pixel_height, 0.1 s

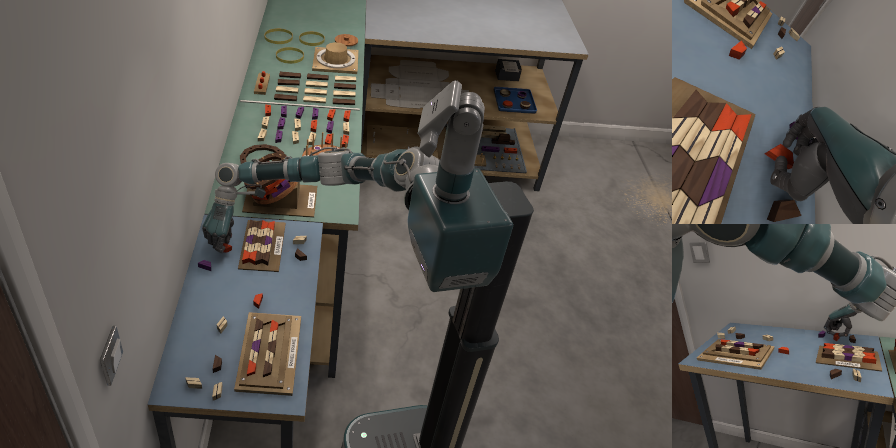R -262 1404 1432, -1 100 -1, -25 -2 -97, 6, tips 18 31 107, 18 61 108, 6 44 71, -10 41 63, -21 39 57. Base. Camera 1433, 4 67 74, 100 -5 0

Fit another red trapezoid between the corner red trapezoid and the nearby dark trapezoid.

R224245054500509500494t500505497i501493496m500500497r500500497l501500498 B500500500
